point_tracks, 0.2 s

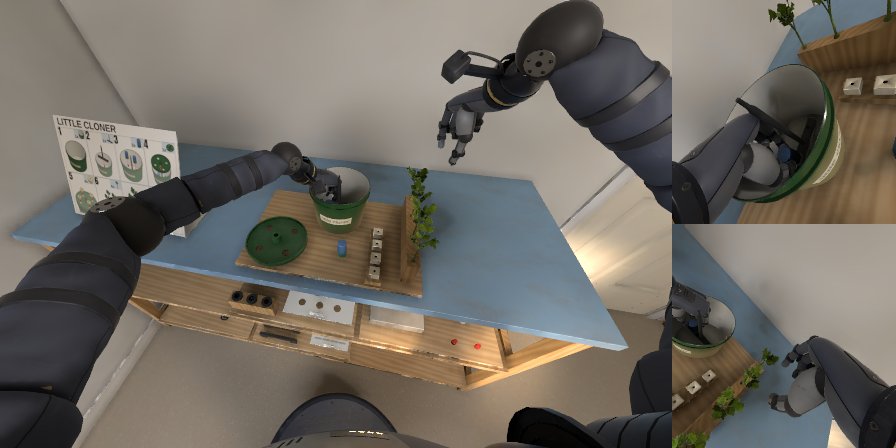R 229 -152 484, 0 67 74, -7 -74 67, 29, tips 15 16 124, 15 77 125, 6 44 74, -10 40 66, -21 39 60. L -21 -62 717, 0 65 76, -79 47 -40, 8, tips 16 -29 124, 16 -60 125, 7 -45 63, -10 -43 56, -22 -42 51. Camera 562, 0 -67 -74
0: (471.9, 83.8, 0.396)
1: (451.6, 155.3, 0.468)
2: (442.2, 142.6, 0.501)
3: (0.015, 0.016, 0.124)
4: (0.015, 0.077, 0.125)
5: (0.006, 0.044, 0.074)
6: (-0.010, 0.040, 0.066)
7: (-0.021, 0.039, 0.060)
10: (327.1, 170.3, 0.625)
11: (324.5, 204.7, 0.711)
12: (331.9, 200.7, 0.722)
13: (0.016, -0.029, 0.124)
14: (0.016, -0.060, 0.125)
15: (0.007, -0.045, 0.063)
16: (-0.010, -0.043, 0.056)
17: (-0.022, -0.042, 0.051)

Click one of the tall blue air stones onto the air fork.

0: (471.7, 84.1, 0.396)
1: (451.5, 155.4, 0.468)
2: (442.1, 142.7, 0.501)
5: (0.006, 0.044, 0.075)
7: (-0.021, 0.040, 0.060)
10: (327.0, 170.3, 0.625)
11: (325.5, 204.1, 0.713)
12: (330.8, 201.3, 0.721)
13: (0.018, -0.047, 0.118)
14: (0.018, -0.043, 0.119)
16: (-0.010, -0.042, 0.056)
17: (-0.022, -0.041, 0.051)
